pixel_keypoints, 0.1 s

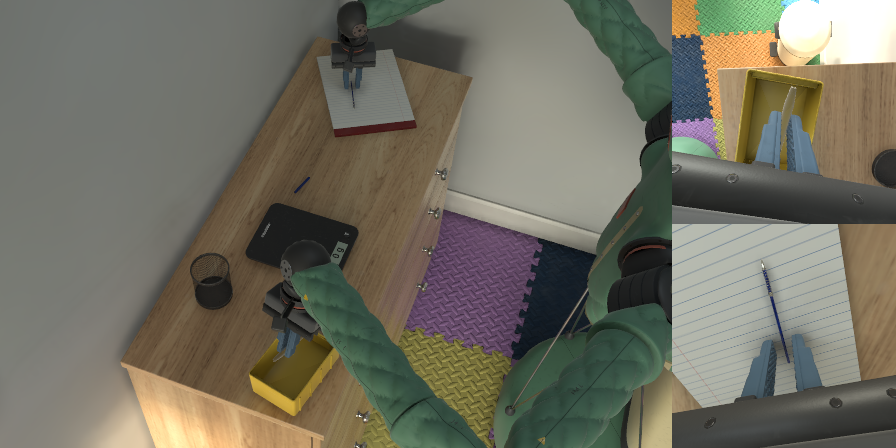R 42 -368 2240, -2 61 79, -100 5 -6, 18. L -94 233 1618, -20 78 60, -81 -48 35, 8. Camera 1569, 2 -61 -79

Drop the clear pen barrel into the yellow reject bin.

R516220490522274490508274490 L461614500446679499454687501
